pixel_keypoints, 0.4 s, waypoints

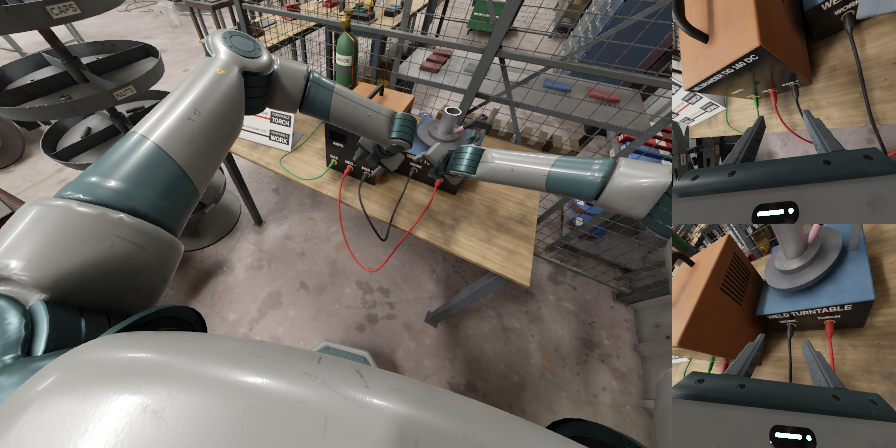R 318 -207 800, -2 -22 98, 75 65 16, 70. L 102 -202 769, -17 2 99, 77 63 12, 71. Base. Head 14 55. Camera 708, 0 -57 -82

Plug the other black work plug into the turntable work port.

R602409476578397479596424480 L544389477540421481520395480 B500500500
